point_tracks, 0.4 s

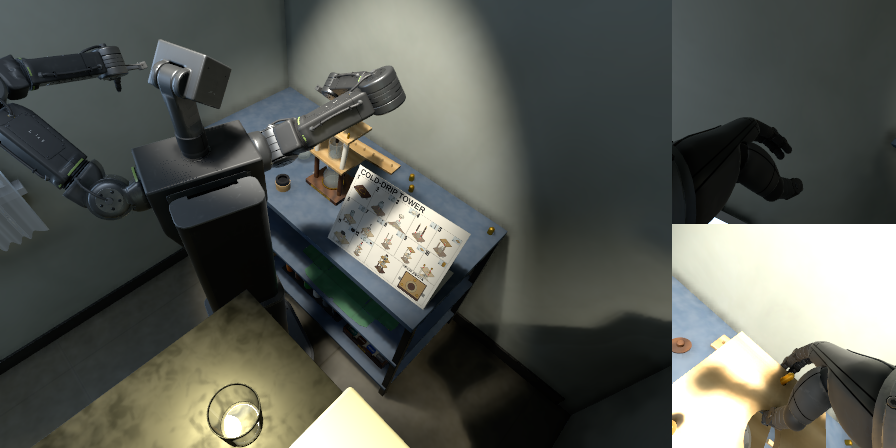R 48 -372 1424, -5 63 78, 71 -53 47, 51, tips 12 8 105, 20 71 105, 5 72 105, -8 34 48, -18 34 43. L -658 -421 1186, -25 39 89, 56 80 -20, 33, tips 12 -17 105, 20 -62 106, 6 -62 105, -9 -34 55, -18 -33 50. Base. Camera 1952, 4 -63 -78
0: (351.1, 89.1, 1.330)
1: (341.5, 123.0, 1.407)
2: (355.1, 114.9, 1.440)
3: (0.012, 0.008, 0.105)
4: (0.020, 0.071, 0.105)
5: (0.005, 0.072, 0.105)
6: (-0.008, 0.034, 0.048)
7: (-0.018, 0.034, 0.043)
10: (103.1, 50.3, 1.080)
11: (118.0, 88.1, 1.181)
12: (110.0, 75.1, 1.191)
13: (0.012, -0.017, 0.105)
14: (0.020, -0.062, 0.106)
15: (0.006, -0.062, 0.105)
16: (-0.009, -0.034, 0.055)
17: (-0.018, -0.033, 0.050)
base: (0.000, 0.000, 0.000)

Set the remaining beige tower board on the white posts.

0: (347.7, 90.2, 1.328)
1: (339.7, 123.1, 1.409)
2: (350.8, 116.9, 1.434)
3: (0.018, 0.053, 0.089)
4: (0.019, 0.047, 0.101)
5: (0.004, 0.048, 0.098)
7: (-0.018, 0.035, 0.042)
10: (103.0, 50.3, 1.079)
11: (118.0, 88.0, 1.181)
12: (110.1, 75.1, 1.191)
13: (0.012, -0.016, 0.105)
16: (-0.009, -0.034, 0.054)
17: (-0.017, -0.033, 0.050)
